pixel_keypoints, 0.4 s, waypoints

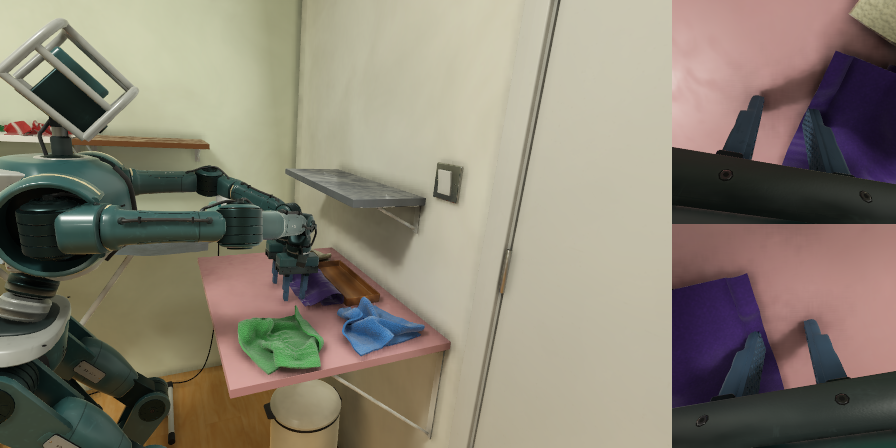R -118 201 1073, -12 97 23, -90 -1 -43, 38. L -166 170 1179, -12 97 22, 91 2 42, 37. Base. Camera 490, 7 -96 -26

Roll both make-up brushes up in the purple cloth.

R454547493459606491443608495 L443527494448582492432583495 B500500500
